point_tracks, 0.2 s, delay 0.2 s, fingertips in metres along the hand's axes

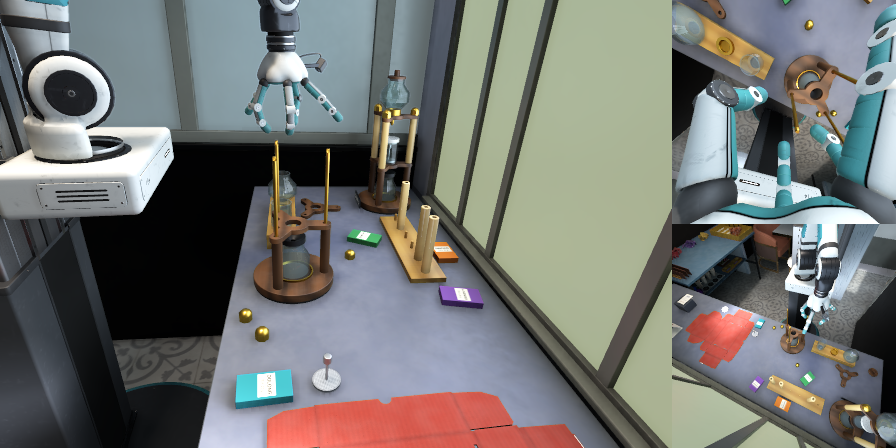R -113 -225 866, -1 89 46, -32 44 -84, 72, tips 0 -44 147, 113 -37 129, 26 36 147, -26 36 147, -112 -36 130. Base. Camera 531, 4 -90 -43
0: (281.3, 65.1, 0.810)
1: (292.9, 118.4, 0.905)
2: (275.3, 127.4, 0.827)
3 thumb: (0.000, -0.044, 0.147)
4 index: (0.113, -0.037, 0.129)
5 middle: (0.026, 0.036, 0.147)
6 ring: (-0.026, 0.036, 0.147)
7 little: (-0.112, -0.036, 0.130)
base: (0.000, 0.000, 0.000)

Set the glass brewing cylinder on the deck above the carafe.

0: (275.0, 79.5, 0.902)
1: (285.7, 125.1, 1.001)
2: (272.3, 135.6, 0.923)
6 ring: (-0.026, 0.036, 0.146)
7 little: (-0.113, -0.037, 0.129)
